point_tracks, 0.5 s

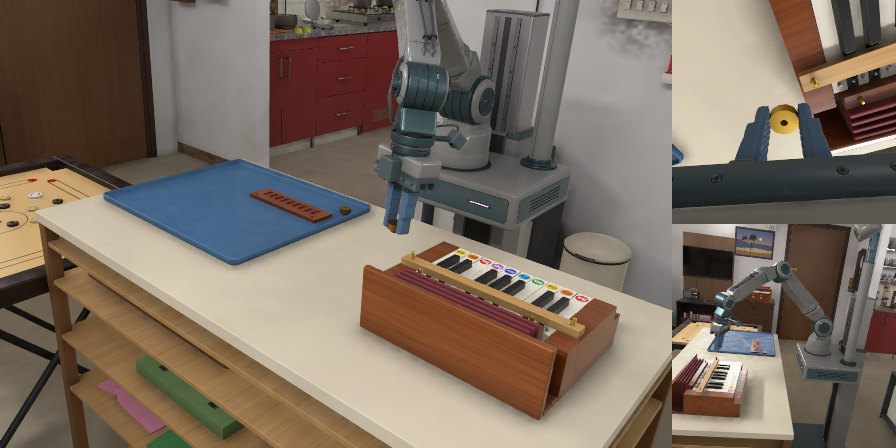R 100 -2 1036, -14 93 34, 52 36 -78, 25. Base. Camera 551, 4 -92 -39
0: (408.9, 151.6, 0.995)
1: (387.7, 217.1, 1.054)
2: (403.9, 227.0, 1.019)
base: (0.000, 0.000, 0.000)

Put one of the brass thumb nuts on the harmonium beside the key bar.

0: (428.2, 164.7, 0.982)
1: (410.4, 233.3, 1.030)
2: (418.2, 237.9, 1.015)
